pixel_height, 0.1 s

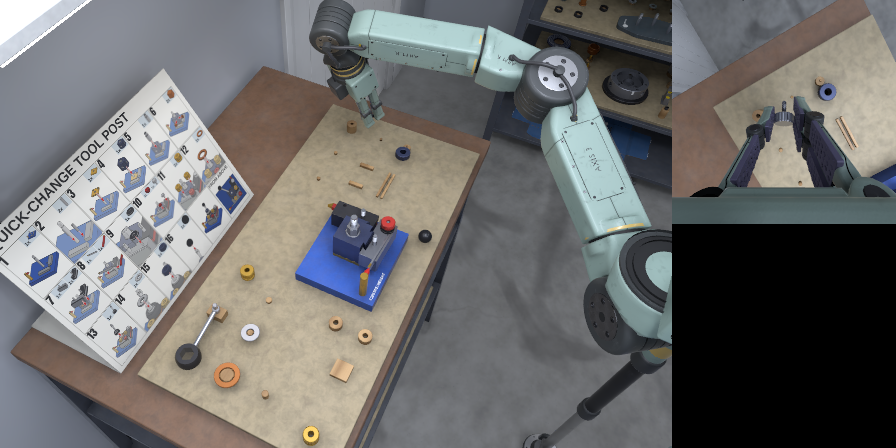R 75 804 883, 30 93 21, 56 0 -83, 24. Base. Camera 906, 1 80 60, 100 -1 0

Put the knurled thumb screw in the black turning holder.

R361122109496493504496 B500500500
